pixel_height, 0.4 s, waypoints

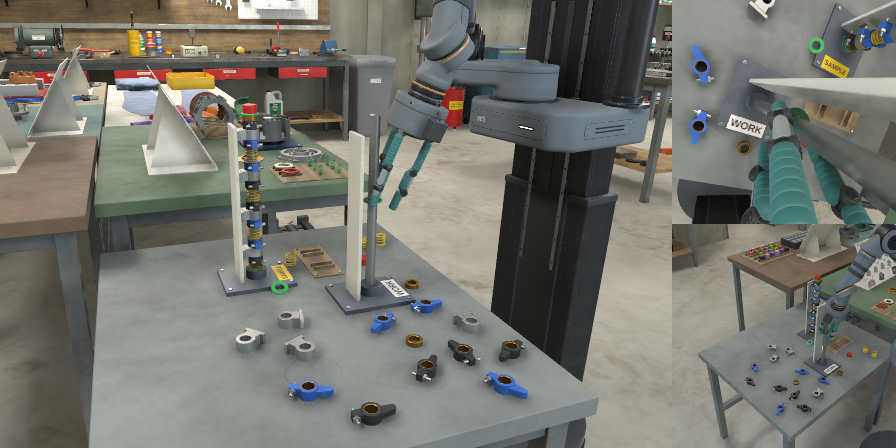R 90 317 1038, -35 94 3, -94 -35 2, 41. Base. Camera 529, 0 34 94, 100 -1 0

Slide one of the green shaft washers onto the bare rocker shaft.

R378255089499500500495 B500500500
